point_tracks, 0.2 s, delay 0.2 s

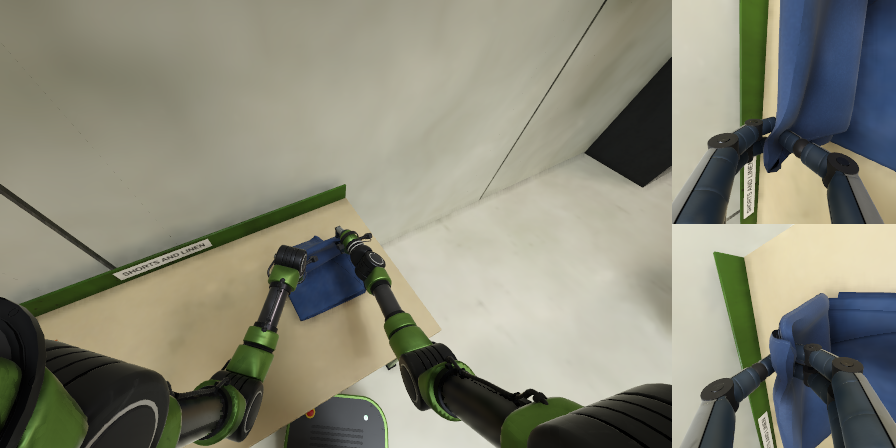R 11 58 1024, -31 -4 95, 34 93 15, 4, tips 0 -11 144, 12 10 144, -12 9 146. L -170 130 970, -30 -15 94, 31 92 25, 3, tips 0 3 142, 12 -14 149, -12 -20 145. Base. Head 4 53. Camera 1837, 0 -60 -80
0: (349.2, 241.5, 0.910)
1: (336.8, 235.3, 1.022)
2: (338.9, 241.0, 1.025)
3: (0.000, -0.011, 0.144)
4: (0.012, 0.010, 0.144)
5: (-0.012, 0.009, 0.146)
10: (293.3, 269.4, 0.857)
11: (289.3, 261.7, 0.973)
12: (287.1, 256.1, 0.967)
13: (0.000, 0.003, 0.142)
14: (0.012, -0.014, 0.149)
15: (-0.012, -0.020, 0.145)
base: (0.000, 0.000, 0.000)
head: (0.077, 0.921)

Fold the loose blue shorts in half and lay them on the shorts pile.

0: (353.3, 253.2, 0.906)
1: (340.3, 245.6, 1.018)
2: (342.0, 250.4, 1.021)
3: (0.000, 0.011, 0.132)
4: (0.012, -0.005, 0.138)
5: (-0.012, -0.011, 0.136)
10: (296.8, 281.1, 0.852)
11: (292.2, 271.6, 0.968)
12: (290.3, 266.8, 0.963)
13: (0.000, -0.015, 0.131)
14: (0.012, 0.016, 0.135)
15: (-0.012, -0.011, 0.141)
